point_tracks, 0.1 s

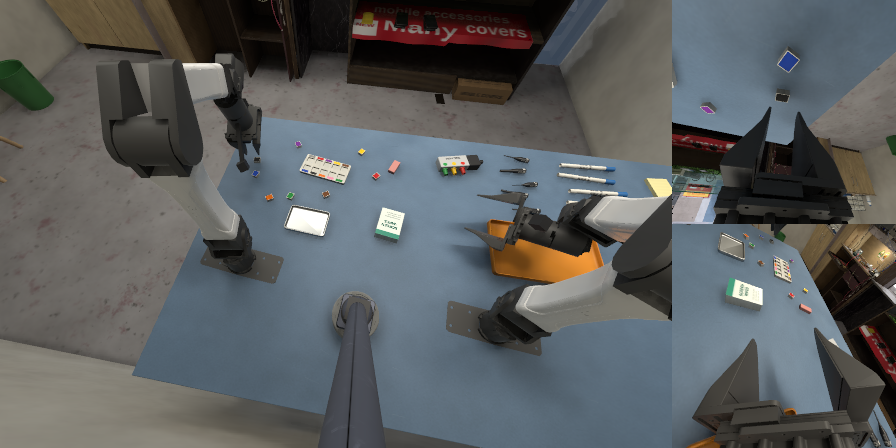R 315 -24 596, -76 -33 57, 26 -94 -21, 75. L -242 -208 762, -1 14 99, -100 0 -1, 33. Camera 1426, 0 -47 -88
0: (539.0, 230.8, 0.528)
1: (467.7, 232.1, 0.606)
2: (483.3, 191.8, 0.586)
10: (235.8, 130.4, 0.643)
11: (241.6, 150.7, 0.762)
12: (260.0, 150.8, 0.762)

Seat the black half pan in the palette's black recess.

0: (539.0, 230.8, 0.528)
1: (467.8, 232.1, 0.606)
2: (483.3, 191.8, 0.586)
10: (238.3, 133.5, 0.653)
11: (243.4, 152.8, 0.771)
12: (261.6, 152.4, 0.772)
